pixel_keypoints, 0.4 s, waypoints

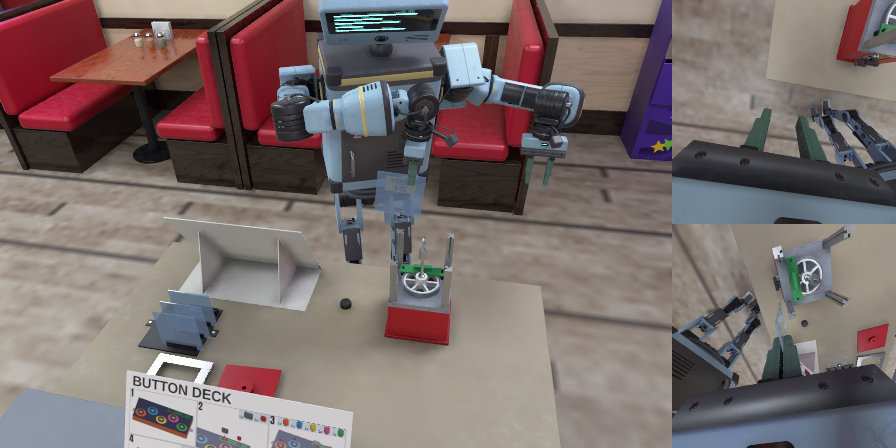R 193 -114 1279, -3 80 60, -23 58 -78, 2. L 552 -123 1378, 0 90 44, -96 -13 26, 36. Base. Camera 1074, -5 -81 -58

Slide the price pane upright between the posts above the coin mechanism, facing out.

R579369500573430498573434502 L705369499 B529546498
